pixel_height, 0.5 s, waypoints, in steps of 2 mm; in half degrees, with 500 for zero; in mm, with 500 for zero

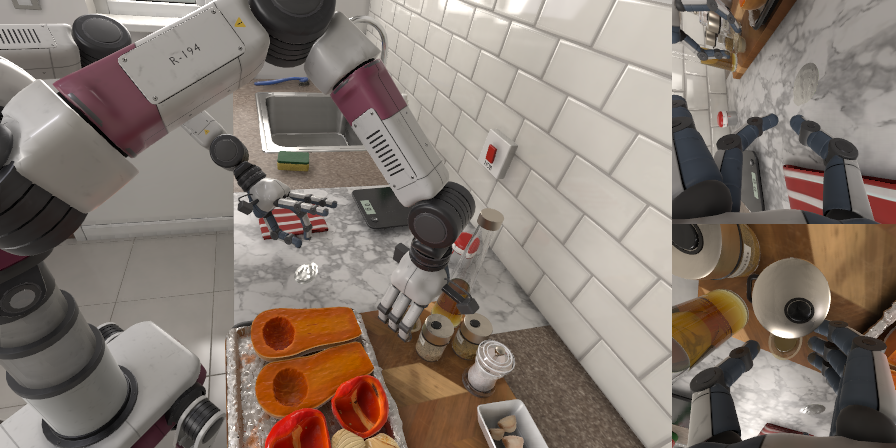R 182 519 397, 5 100 5, -73 8 -68, 56, tips 0 -38 145, 23 38 146, 0 36 146, -23 36 147. L -30 524 586, 69 57 -44, -61 79 8, 13, tips 0 16 145, 23 -102 130, 0 -14 147, -23 -102 130. Camera 1490, 6 63 77, 100 -9 0

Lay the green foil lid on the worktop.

R399285520499500484501t500500500i500498500m500500500r500500500 L291208515500501500500t500500500i500500501m500500500r500500501
